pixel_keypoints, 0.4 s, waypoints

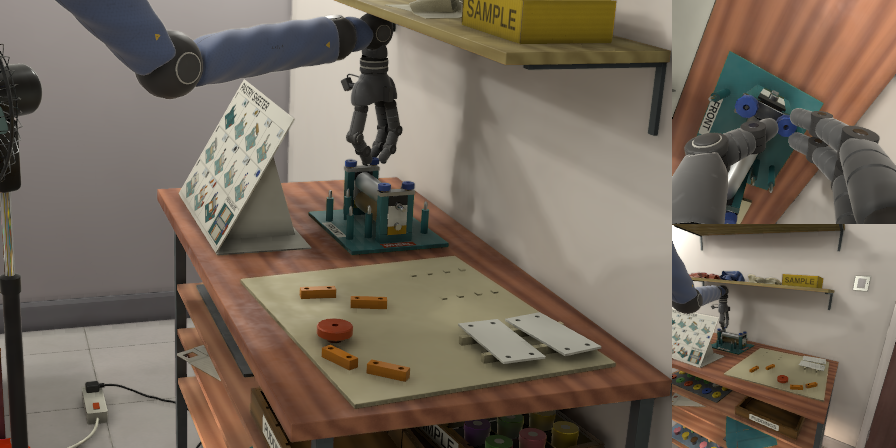R 79 -150 2335, 0 94 34, 71 -24 66, 12, tips 0 -18 176, 15 16 178, -15 17 177. Base. Camera 1464, 4 -95 -30

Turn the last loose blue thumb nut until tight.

R535311503531394506541394496t500505498i500496499m500499500 B500500500
